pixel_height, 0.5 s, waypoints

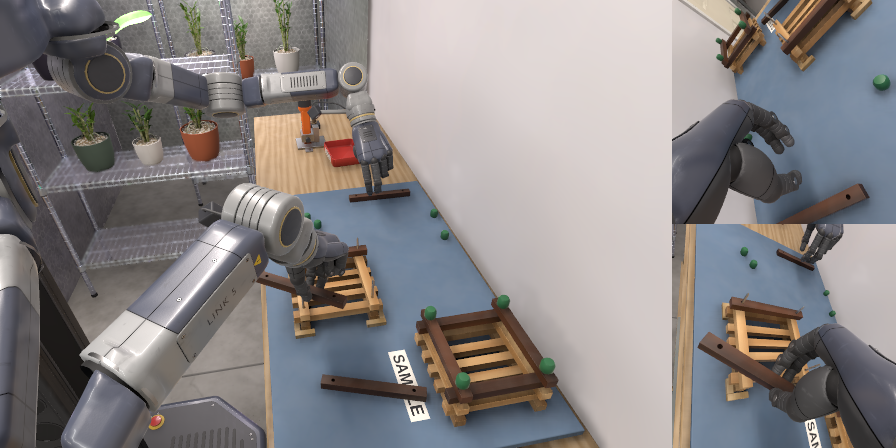R -52 461 476, 0 100 -1, 41 1 91, 12, tips 15 34 124, 24 60 125, 6 60 125, -10 42 56, -22 42 51. L 68 497 851, 16 99 2, -18 1 98, 27, tips 15 -26 125, 24 -68 125, 6 -68 125, -10 -40 66, -22 -39 59. Base. Camera 586, -2 58 81, 100 3 0

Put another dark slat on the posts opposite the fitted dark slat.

R332275129501461500488t501511497i499494498m499495498r500500500l501500500 L379180064502502495501t500500500i500499500m500500500r500500500l500500500 B500500500
